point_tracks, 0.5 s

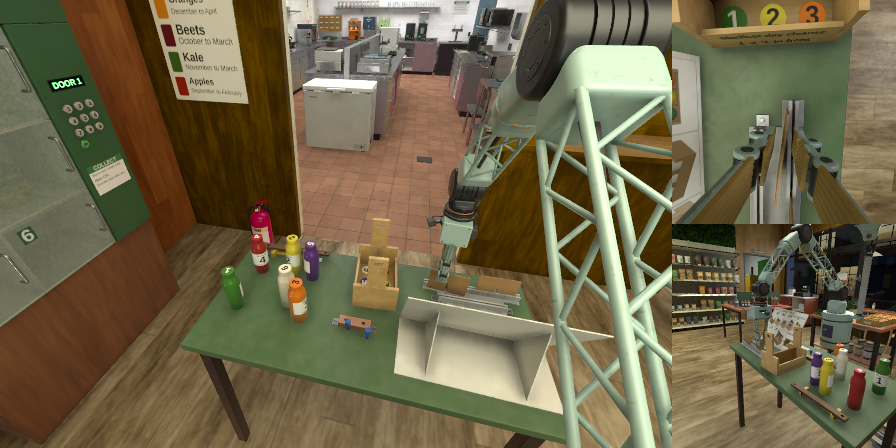R 365 167 1024, 0 82 57, 35 -54 77, 26. Base. Camera 814, 0 -82 -57
0: (449.3, 244.5, 0.956)
1: (441.2, 276.4, 1.007)
2: (442.2, 267.5, 1.042)
base: (0.000, 0.000, 0.000)

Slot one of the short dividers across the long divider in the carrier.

0: (449.3, 244.5, 0.956)
1: (441.5, 273.7, 1.017)
2: (441.9, 269.9, 1.032)
